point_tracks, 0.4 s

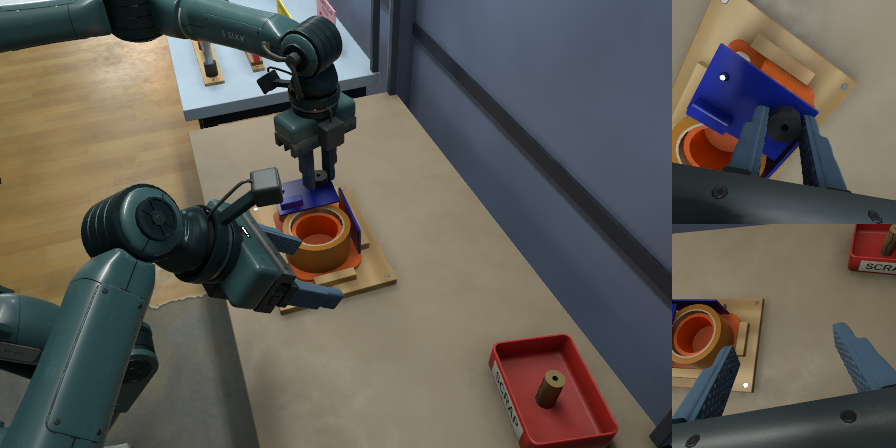R -30 50 595, 64 22 74, 52 58 -62, 80. L -26 -73 836, 2 72 70, 77 -45 44, 27. Base. Camera 617, -3 -72 -69
0: (219.3, 248.4, 0.507)
1: (285.9, 241.0, 0.627)
2: (331.2, 300.2, 0.564)
10: (314.0, 106.7, 0.752)
11: (329.8, 168.6, 0.846)
12: (305.5, 181.4, 0.826)
base: (0.000, 0.000, 0.000)

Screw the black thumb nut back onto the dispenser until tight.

10: (313.9, 106.7, 0.752)
11: (323.1, 172.4, 0.840)
12: (312.4, 177.7, 0.832)
